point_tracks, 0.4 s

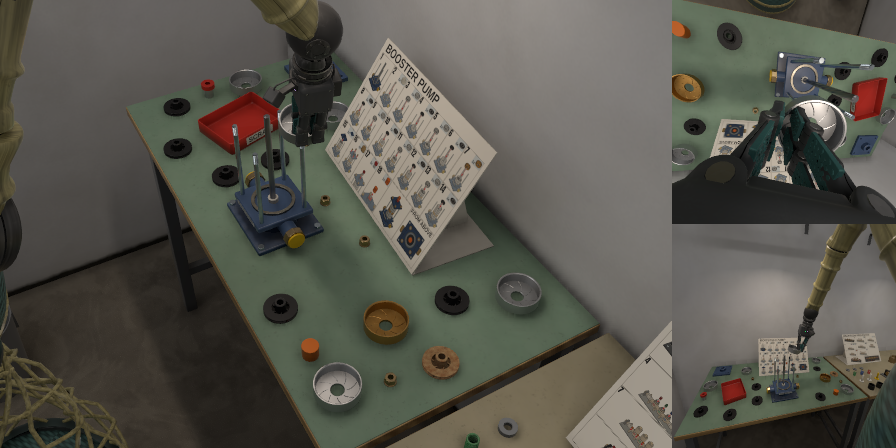R -49 -162 1293, -7 55 83, -30 -81 51, 11. Base. Camera 1112, 0 -70 -71
0: (310.0, 82.1, 1.194)
1: (309.6, 137.3, 1.285)
2: (304.7, 124.3, 1.301)
base: (0.000, 0.000, 0.000)

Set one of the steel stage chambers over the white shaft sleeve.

0: (306.0, 57.4, 1.221)
1: (303.0, 108.5, 1.319)
2: (299.2, 100.2, 1.328)
